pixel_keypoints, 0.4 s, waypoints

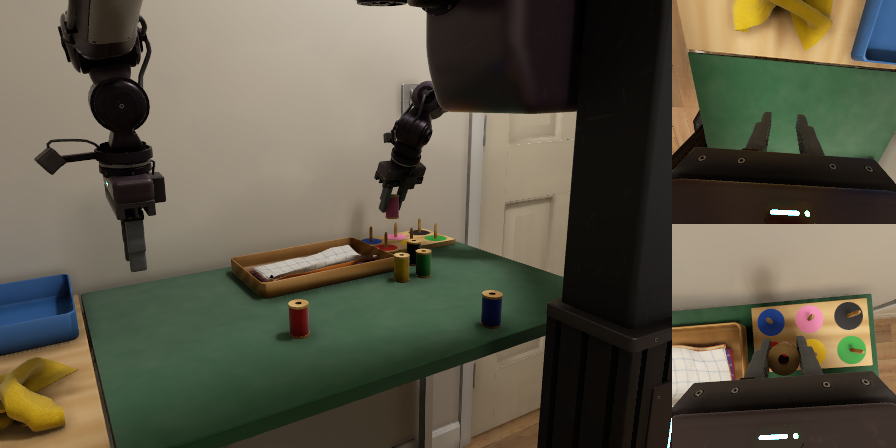R 135 -46 1300, -19 79 58, 87 -13 47, 32. L -277 45 723, -2 95 32, -49 -29 82, 32. Base. Camera 1164, -2 -97 -24

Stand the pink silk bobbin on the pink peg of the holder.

R568414563549473561562470558 L291421500 B500500500
